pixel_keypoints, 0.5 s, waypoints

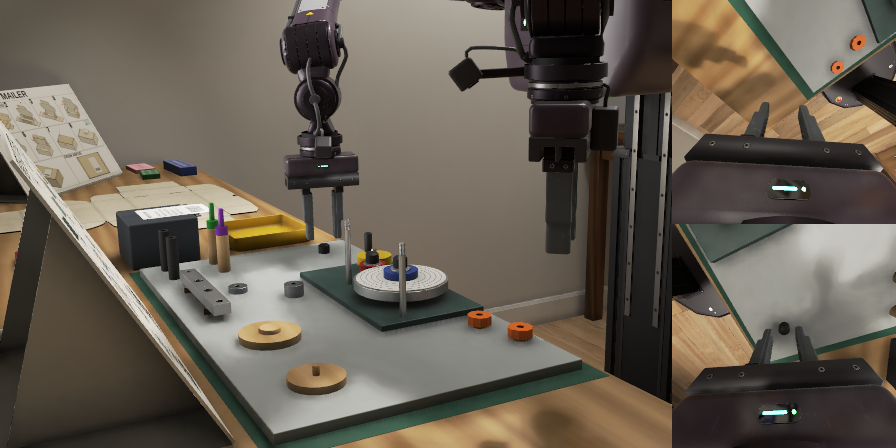R -20 11 1263, 4 97 22, -99 7 -15, 32. L 204 8 724, 4 97 22, 35 -22 91, 42. Base. Camera 342, -3 -97 -23

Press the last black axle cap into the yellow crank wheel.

R484412504 L726313500 B500500500
